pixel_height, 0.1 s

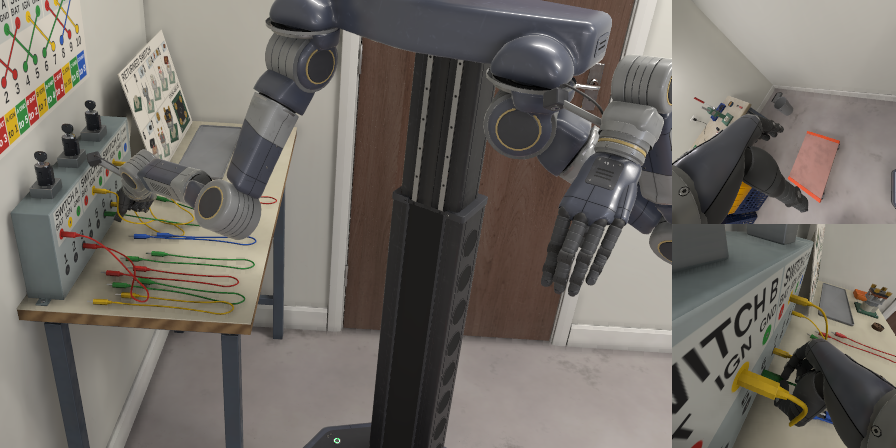R -465 844 1450, -41 91 2, 5 0 100, 0, tips 18 37 106, 19 53 108, 7 45 63, -10 43 56, -22 42 51. L 319 479 765, 0 100 0, 58 0 81, 96, tips 15 12 123, 21 -106 124, 4 -106 125, -13 -107 122, -28 -104 102. Base. Camera 885, 2 50 87, 100 -5 0

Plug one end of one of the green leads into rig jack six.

R118216042500500500500t501507496i502494495m500499503r500499502l500499501 L568258406500500500500 B500500500
